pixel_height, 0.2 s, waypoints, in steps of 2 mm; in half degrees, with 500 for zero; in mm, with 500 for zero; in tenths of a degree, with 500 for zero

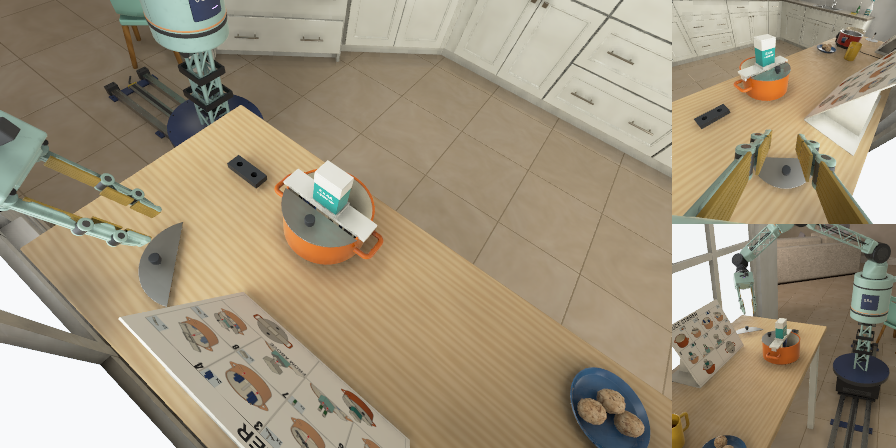R -292 531 286, 70 71 -2, -3 0 -100, 48. Base. Camera 1539, 10 86 50, 99 -12 0

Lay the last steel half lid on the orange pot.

R113232493500493499500 B500500500
